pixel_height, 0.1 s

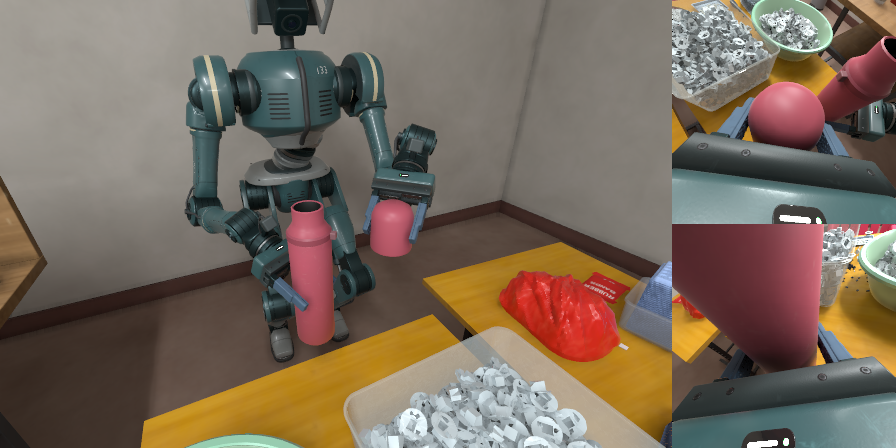R -49 381 470, 74 41 -53, -58 0 -81, 76. L 90 271 499, -35 61 -71, -90 -1 44, 75. Camera 527, -1 45 89, 100 3 0

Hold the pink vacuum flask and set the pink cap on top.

R316281147500493500490 L381199309500507500490
